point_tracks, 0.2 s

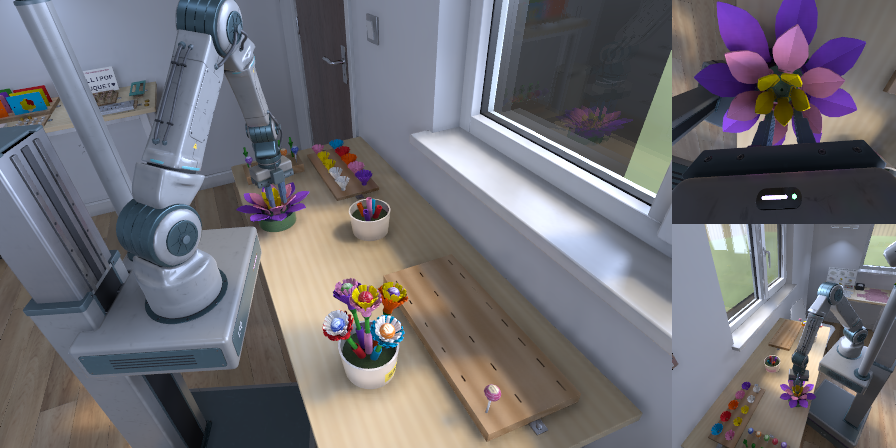R -170 -68 1205, 10 81 58, 81 -40 42, 27. Base. Camera 704, -9 -80 -59
0: (268.9, 163.0, 1.136)
1: (269.7, 202.8, 1.195)
2: (283.8, 196.7, 1.215)
base: (0.000, 0.000, 0.000)

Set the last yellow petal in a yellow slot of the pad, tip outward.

0: (268.9, 163.0, 1.136)
1: (269.8, 202.7, 1.195)
2: (283.7, 196.7, 1.215)
